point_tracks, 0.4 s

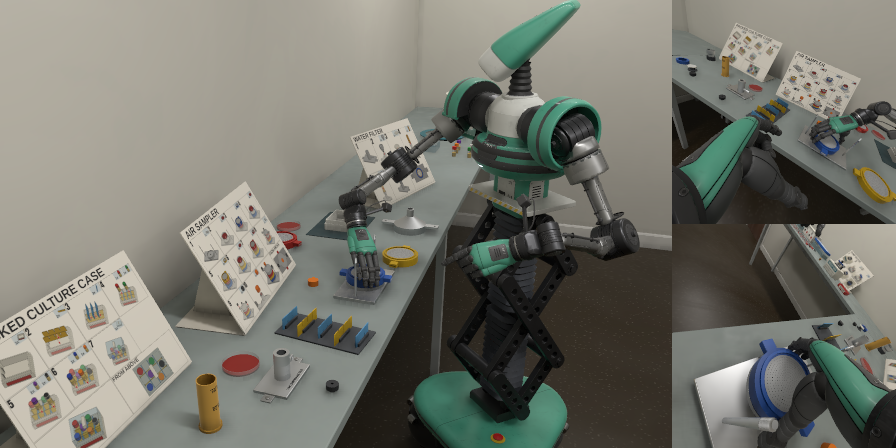R 88 146 1807, -1 94 35, 27 34 -90, 96, tips 15 -23 116, 21 118 117, 4 118 119, -13 118 115, -29 115 94. L 318 86 1551, -34 26 91, 91 -15 38, 68, tips 15 9 124, 15 -103 124, 6 -44 74, -10 -40 66, -21 -39 60. Base. Camera 828, -1 -93 -36
0: (367.0, 234.8, 1.765)
1: (359.5, 265.7, 1.859)
2: (372.3, 282.2, 1.755)
3: (0.015, -0.023, 0.116)
4: (0.021, 0.118, 0.117)
5: (0.004, 0.118, 0.119)
6: (-0.013, 0.118, 0.115)
7: (-0.029, 0.115, 0.094)
10: (491.2, 246.9, 1.443)
11: (478.6, 254.8, 1.568)
12: (448.9, 261.0, 1.535)
13: (0.015, 0.009, 0.124)
14: (0.015, -0.103, 0.124)
15: (0.006, -0.044, 0.074)
16: (-0.010, -0.040, 0.066)
17: (-0.021, -0.039, 0.060)
base: (0.000, 0.000, 0.000)

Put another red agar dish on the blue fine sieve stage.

0: (367.0, 231.4, 1.761)
1: (359.5, 262.6, 1.855)
2: (372.4, 278.9, 1.751)
3: (0.015, -0.024, 0.116)
5: (0.004, 0.117, 0.119)
7: (-0.029, 0.115, 0.095)
10: (491.2, 246.9, 1.443)
11: (478.7, 254.7, 1.568)
12: (448.9, 261.0, 1.535)
13: (0.014, 0.010, 0.124)
14: (0.015, -0.104, 0.124)
16: (-0.010, -0.040, 0.065)
